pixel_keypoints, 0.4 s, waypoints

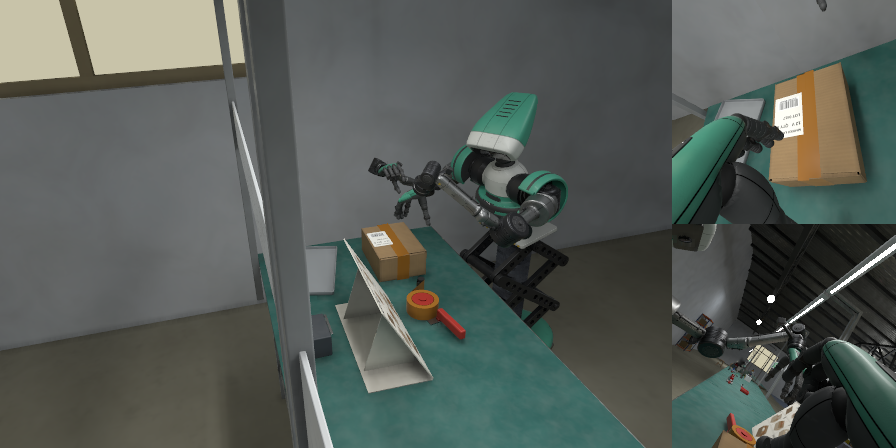R 270 -164 1998, 31 81 -50, 14 -56 -82, 42, tips 15 6 125, 15 84 125, 6 44 74, -10 40 66, -22 39 59. L 282 -20 1697, 16 90 41, 59 25 -77, 96, tips 15 12 123, 21 -106 124, 4 -107 125, -13 -107 121, -28 -103 103. Base. Camera 1021, -5 -89 -45

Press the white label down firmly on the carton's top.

R553407500563445498565434503t500502500i500500500m500500500r500501499l501500499 L576443499591496499567485499t500499500i500500500m500500500r500501500l500499499 B500500500
